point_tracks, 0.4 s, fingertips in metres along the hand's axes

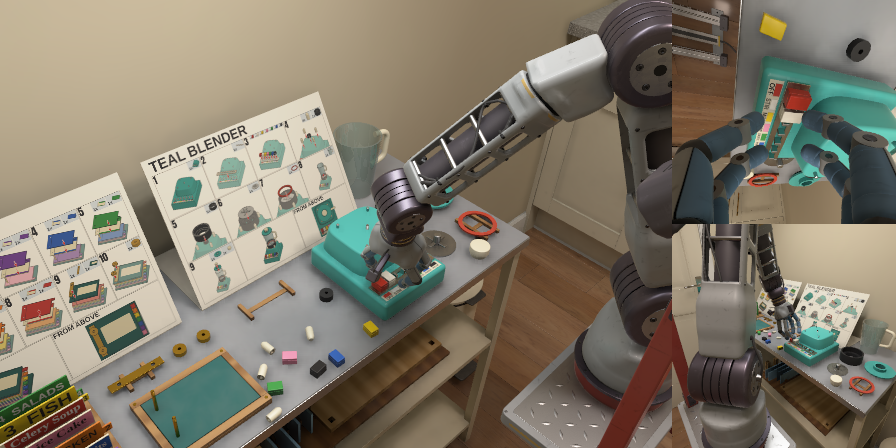R 109 80 1194, 4 45 89, -85 -45 27, 34, tips 18 -25 147, 18 25 147, -18 24 146, -18 -24 146. Base. Camera 924, 2 -77 -63
0: (396.8, 238.3, 1.087)
1: (407.2, 273.4, 1.187)
2: (381.4, 259.7, 1.202)
3 thumb: (0.018, -0.025, 0.147)
4 index: (0.018, 0.025, 0.147)
5 middle: (-0.018, 0.024, 0.146)
6 ring: (-0.018, -0.024, 0.146)
base: (0.000, 0.000, 0.000)

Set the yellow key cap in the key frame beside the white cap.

0: (390.3, 237.0, 1.073)
1: (399.6, 271.8, 1.175)
2: (370.3, 276.8, 1.168)
5 middle: (-0.018, 0.024, 0.147)
